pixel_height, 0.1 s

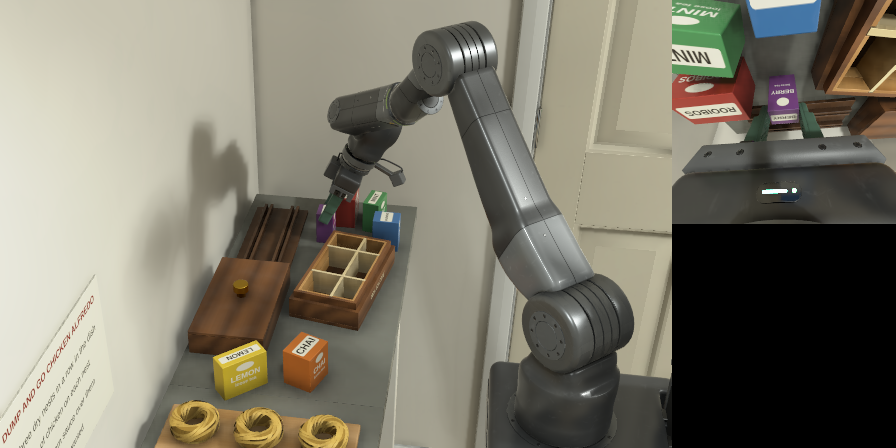R -13 986 1656, -43 90 7, -16 0 -99, 39. Base. Camera 1051, 0 52 85, 100 0 0

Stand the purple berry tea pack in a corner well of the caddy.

R326206073500500500497 B500500500
